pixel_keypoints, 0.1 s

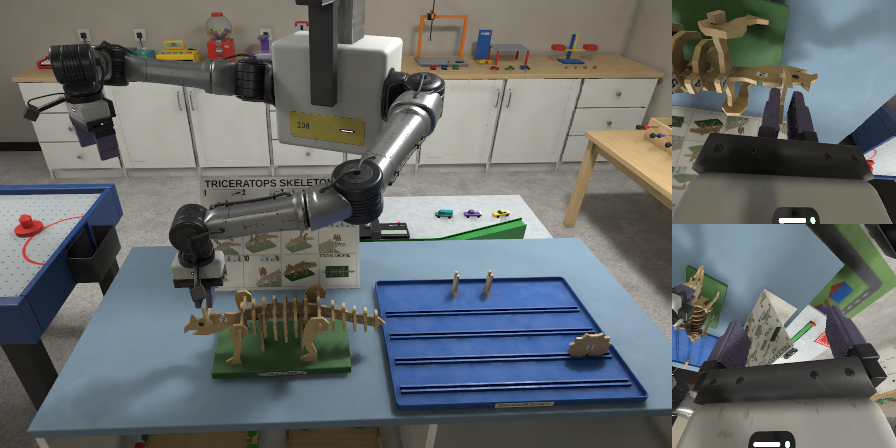R -516 -169 999, 0 85 53, -73 -37 58, 94. L -274 155 963, 0 85 53, -100 3 -6, 13. Base. Camera 813, 0 -84 -53

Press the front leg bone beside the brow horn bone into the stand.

R248300500 L359517483359590482378588486
